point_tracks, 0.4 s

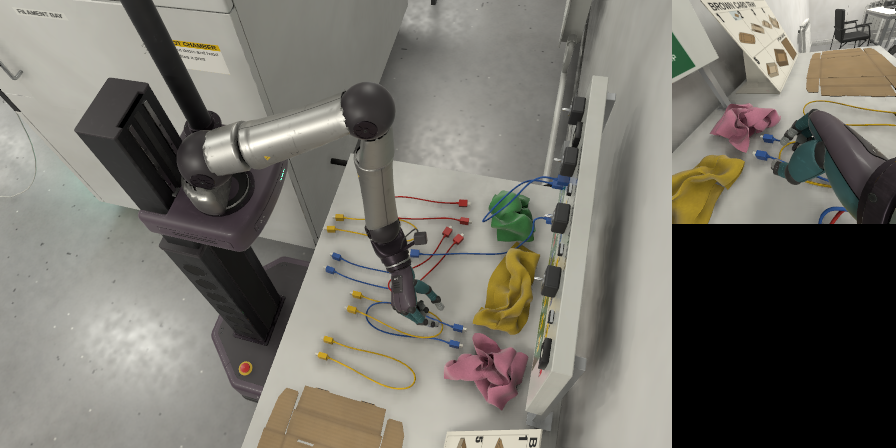R 228 206 1278, 76 53 39, -36 83 -43, 14, tips 15 26 124, 15 67 125, 7 44 74, -10 40 66, -22 39 59. Base. Camera 1276, -14 -50 -85
0: (397.7, 287.9, 1.232)
1: (437.5, 306.6, 1.285)
2: (433.3, 320.1, 1.271)
3: (0.015, 0.026, 0.124)
4: (0.015, 0.067, 0.125)
5: (0.007, 0.044, 0.074)
6: (-0.010, 0.040, 0.066)
7: (-0.022, 0.039, 0.059)
base: (0.000, 0.000, 0.000)

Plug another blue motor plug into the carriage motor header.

0: (412.5, 297.6, 1.228)
1: (451.4, 314.1, 1.285)
2: (448.3, 327.8, 1.270)
4: (0.014, 0.067, 0.125)
